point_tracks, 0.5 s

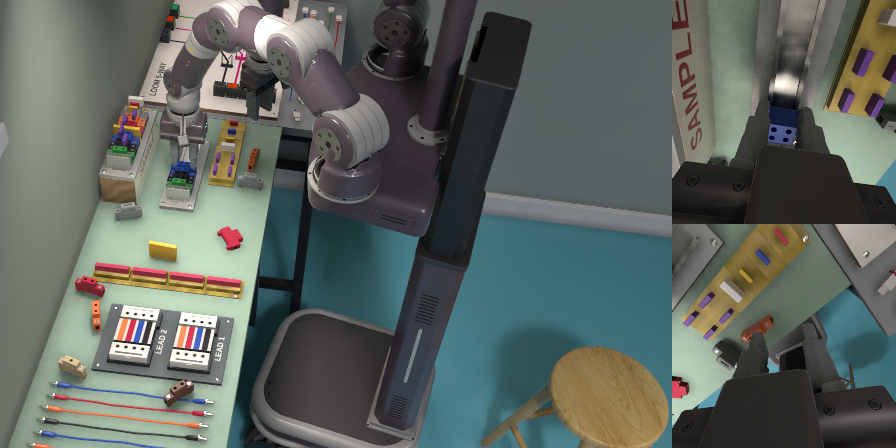R -177 -265 1973, -11 69 72, 59 -54 61, 37. L -340 -145 1922, -11 68 72, 99 13 3, 29. Base. Camera 1378, 11 -69 -72
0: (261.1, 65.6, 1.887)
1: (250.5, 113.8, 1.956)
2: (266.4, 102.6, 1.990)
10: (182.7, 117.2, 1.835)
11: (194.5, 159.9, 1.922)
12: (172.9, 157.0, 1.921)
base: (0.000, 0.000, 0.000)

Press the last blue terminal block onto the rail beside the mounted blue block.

0: (261.3, 65.6, 1.886)
1: (250.7, 113.9, 1.955)
2: (266.5, 102.6, 1.990)
10: (183.1, 123.5, 1.847)
11: (188.4, 164.7, 1.934)
12: (179.6, 163.6, 1.933)
